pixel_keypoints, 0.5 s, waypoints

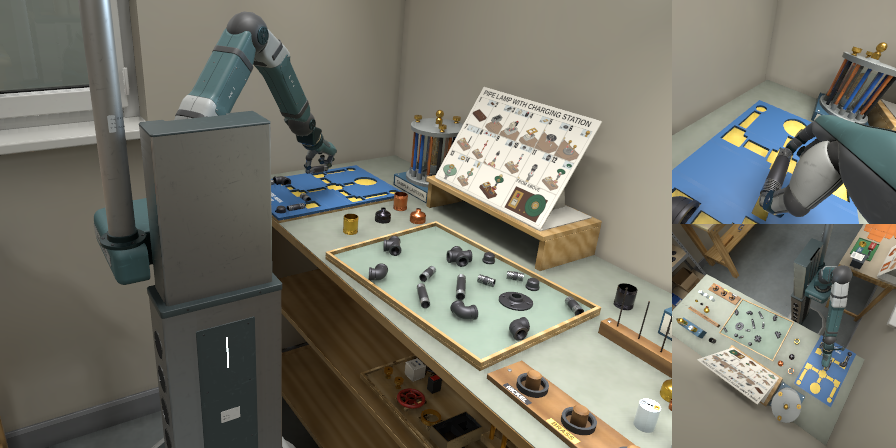R -57 -175 1968, -26 67 69, 87 -16 47, 33, tips 14 14 124, 15 79 125, 6 45 62. Base. Camera 743, 3 -91 -41

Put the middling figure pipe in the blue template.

R489381504476425506485423502t501519497i502482497m500499501
